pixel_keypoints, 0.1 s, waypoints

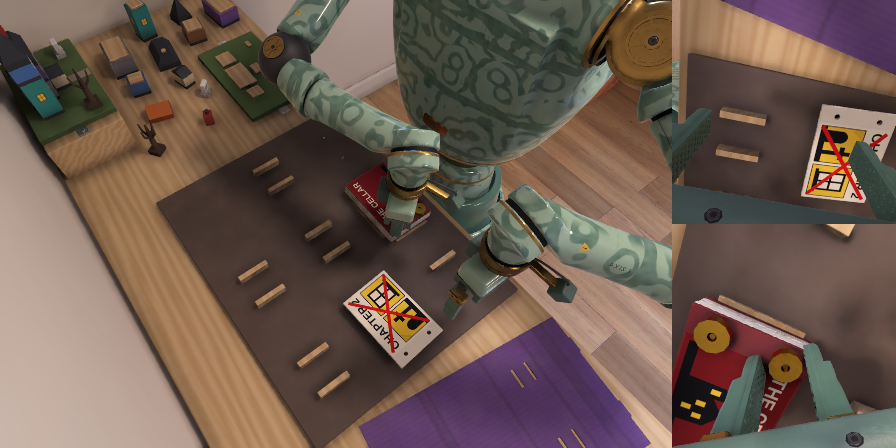R 119 -4 896, 0 51 86, -26 83 -49, 32. L 224 104 735, 0 50 86, -81 50 -30, 110. Base. Camera 823, 0 -51 -86

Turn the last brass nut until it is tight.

R569441500563479500558513500 L664547499610631501669563499 B500500500
